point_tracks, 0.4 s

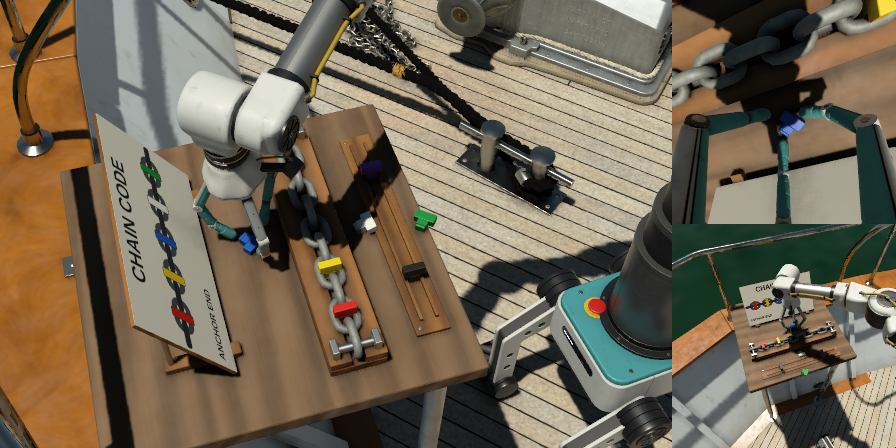R -123 14 1369, 7 53 85, -55 73 -41, 44, tips 0 -26 199, 26 14 199, -26 14 199. Base. Camera 1928, -1 -61 -79
0: (237.8, 187.1, 1.267)
1: (263.6, 216.9, 1.382)
2: (237.9, 249.0, 1.356)
3: (0.000, -0.026, 0.199)
4: (0.026, 0.014, 0.199)
5: (-0.026, 0.014, 0.199)
base: (0.000, 0.000, 0.000)

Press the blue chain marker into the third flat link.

0: (238.4, 186.7, 1.267)
1: (265.4, 216.9, 1.381)
2: (236.9, 248.7, 1.356)
3: (0.000, -0.029, 0.200)
5: (-0.025, 0.014, 0.199)
